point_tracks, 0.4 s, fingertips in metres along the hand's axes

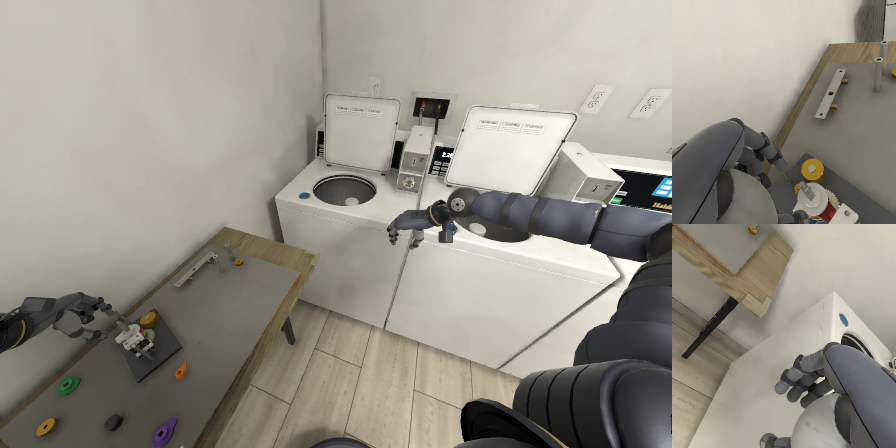R 209 59 697, 3 67 74, -90 -31 32, 39, tips 15 19 125, 21 74 126, 4 74 125, -12 74 122, -28 76 110. L -528 226 512, 24 66 71, 44 58 -69, 26, tips 15 -19 124, 15 -75 125, 6 -43 74, -10 -40 66, -22 -39 59. Base. Camera 1510, 0 -76 -65
0: (410.5, 215.0, 0.609)
1: (411.7, 245.2, 0.688)
2: (392.8, 238.8, 0.707)
3 thumb: (0.015, 0.019, 0.125)
4 index: (0.021, 0.074, 0.126)
5 middle: (0.004, 0.074, 0.125)
6 ring: (-0.012, 0.074, 0.122)
7 little: (-0.028, 0.076, 0.110)
10: (42.0, 300.3, 0.426)
11: (101.1, 330.9, 0.496)
12: (106.5, 313.2, 0.527)
13 thumb: (0.015, -0.019, 0.124)
14 index: (0.015, -0.075, 0.125)
15 middle: (0.006, -0.043, 0.074)
16 ring: (-0.010, -0.040, 0.066)
17 little: (-0.022, -0.039, 0.059)
base: (0.000, 0.000, 0.000)

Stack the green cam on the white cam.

0: (410.6, 215.0, 0.608)
1: (411.8, 245.3, 0.687)
2: (392.8, 238.8, 0.706)
4 index: (0.021, 0.075, 0.126)
10: (21.9, 325.7, 0.412)
11: (92.6, 344.2, 0.497)
12: (85.3, 331.3, 0.518)
13 thumb: (0.015, -0.016, 0.124)
14 index: (0.015, -0.077, 0.125)
17 little: (-0.021, -0.039, 0.059)
